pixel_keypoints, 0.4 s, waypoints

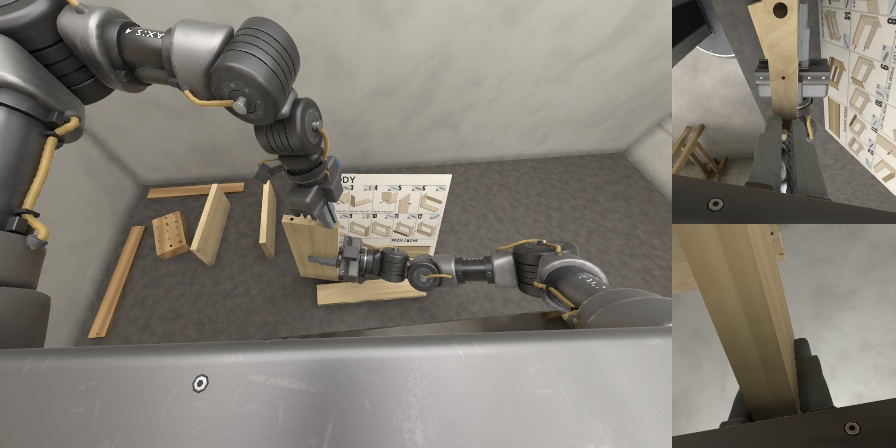R -58 80 652, -99 -12 7, -14 84 -52, 18. L -13 -8 498, 24 60 76, 39 -78 49, 6. Base. Camera 763, 0 -53 -85

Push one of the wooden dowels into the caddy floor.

R522552502478539495476549509 L474427500496483506488503495 B500500500
